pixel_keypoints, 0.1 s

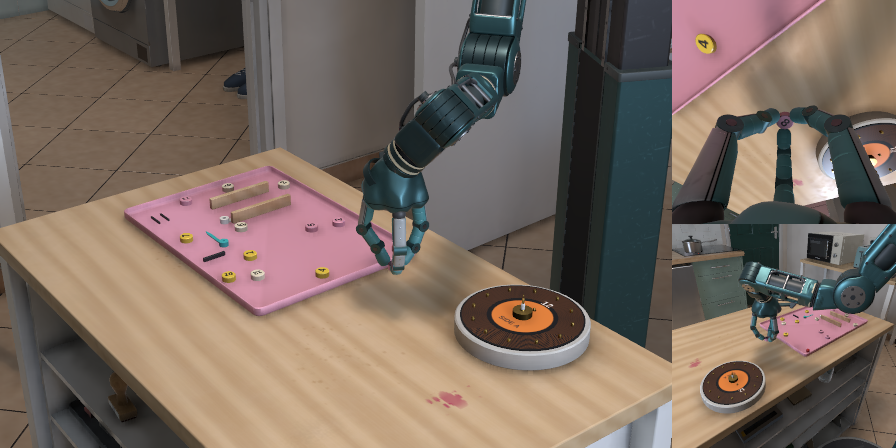R 86 51 1653, 2 89 45, 91 17 -38, 18, tips 0 -15 152, 15 9 152, -17 10 152. Base. Camera 860, -2 -89 -45

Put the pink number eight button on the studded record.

R602456478593565478607570480t500502499i497498498m504498498 B500500500
